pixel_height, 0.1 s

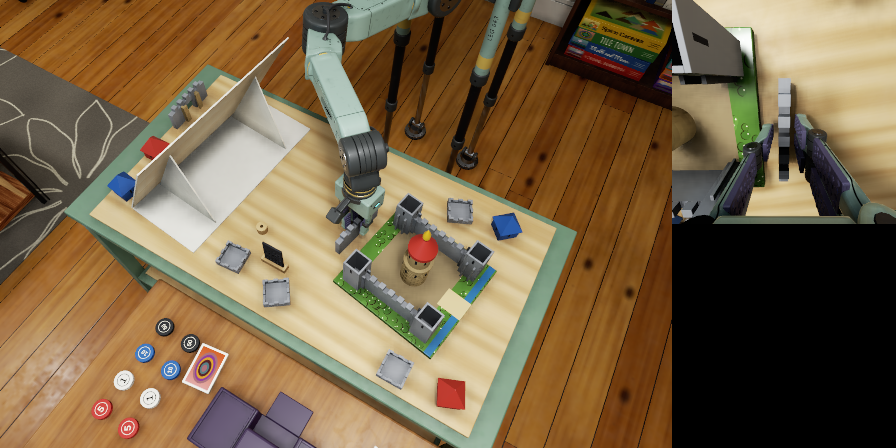R 42 925 505, 0 100 0, -75 0 66, 26. Base. Camera 985, 0 88 48, 100 0 0

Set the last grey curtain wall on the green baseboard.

R356222061500500499474
